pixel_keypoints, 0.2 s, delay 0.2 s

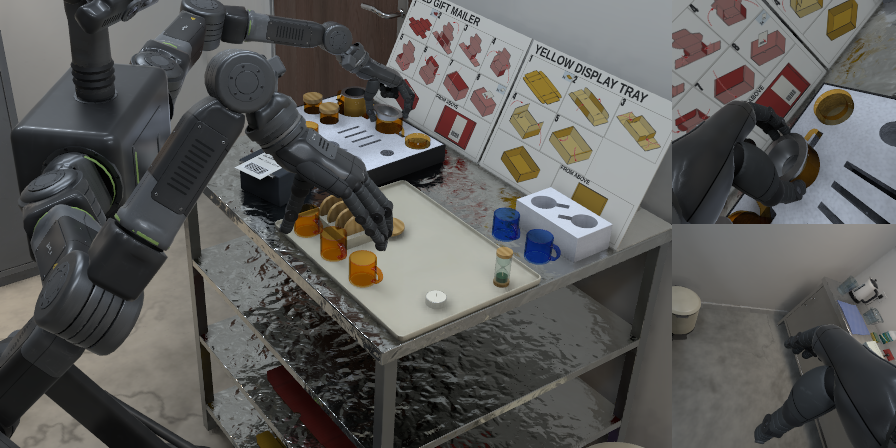R -2 5 1158, 0 85 53, 99 7 -11, 96, tips 15 -12 123, 21 106 124, 4 106 125, -13 107 122, -28 104 102. L 123 -256 2203, 12 87 49, -99 15 -3, 59, tips 15 -10 124, 24 -83 125, 6 -84 125, -10 -41 61, -22 -40 55. Base. Camera 1036, 0 -85 -53

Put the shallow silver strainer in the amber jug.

R497374500 L547263500533340500570331500t500505500i500496500m500496500r500500500l500501500 B500500500
